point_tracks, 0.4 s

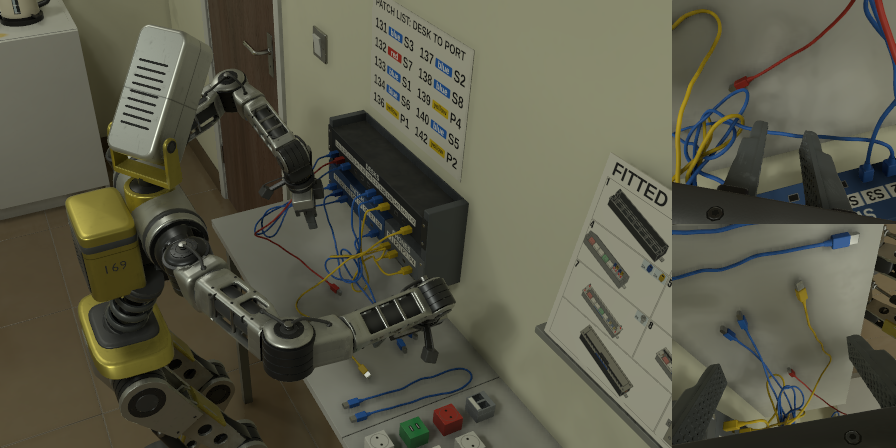R 130 221 1533, -22 42 88, -90 25 -35, 100. L -57 -13 1828, 18 65 74, -5 -74 67, 28. Base. Camera 1245, 0 -82 -57
0: (417.7, 313.1, 1.428)
1: (424.6, 323.3, 1.554)
2: (372.9, 341.1, 1.513)
10: (300.5, 183.2, 1.740)
11: (311.0, 210.3, 1.844)
12: (311.5, 224.9, 1.812)
base: (0.000, 0.000, 0.000)

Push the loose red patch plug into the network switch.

0: (417.8, 313.1, 1.428)
1: (424.7, 323.2, 1.554)
2: (372.9, 341.0, 1.512)
10: (305.8, 220.1, 1.780)
11: (314.6, 243.2, 1.886)
12: (316.3, 258.3, 1.856)
